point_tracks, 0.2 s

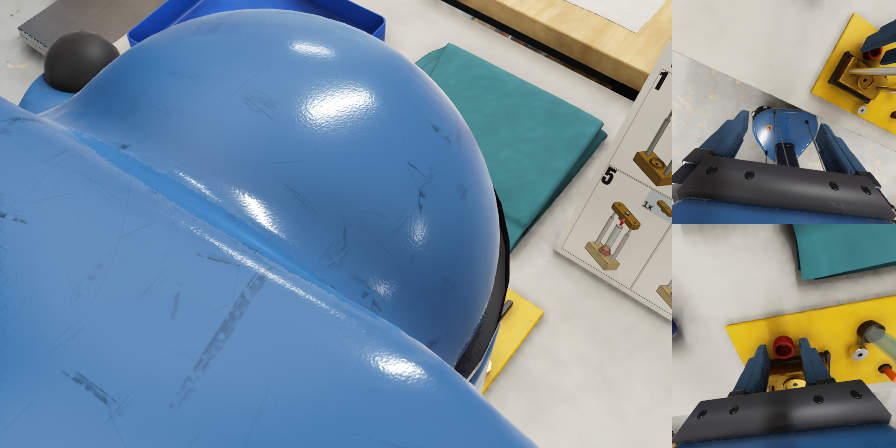R 2 -36 1084, -7 64 76, 78 51 -36, 43. L -217 -36 972, 13 52 85, 91 28 -31, 94. Base. Camera 912, -2 -56 -83
0: (343.1, 131.9, 0.992)
1: (318.3, 184.9, 1.095)
2: (354.4, 208.2, 1.072)
10: (121.5, 133.0, 0.870)
11: (196.9, 205.9, 0.954)
12: (118.5, 181.0, 0.990)
base: (0.000, 0.000, 0.000)

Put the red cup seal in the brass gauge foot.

0: (343.2, 134.7, 0.997)
1: (315.7, 185.3, 1.101)
2: (357.3, 212.3, 1.075)
10: (121.4, 133.1, 0.870)
11: (196.8, 206.0, 0.954)
12: (118.4, 181.1, 0.989)
